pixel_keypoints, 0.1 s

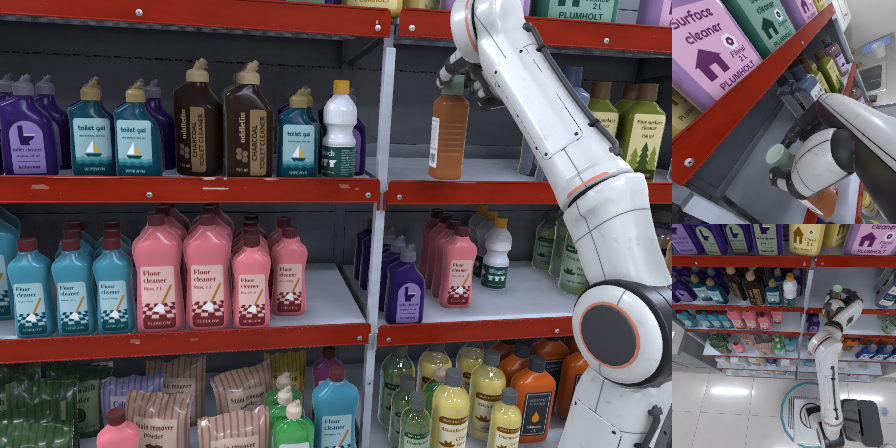R 223 -267 955, -38 10 92, 92 -7 38, 16, tips 21 43 176, 21 98 178, 9 64 89, -14 61 79, -31 60 73. Camera 1553, 4 -96 -26

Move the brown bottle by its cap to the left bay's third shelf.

R650274480606312488616312481t504523493i504477494m500500500r500500500l501500500
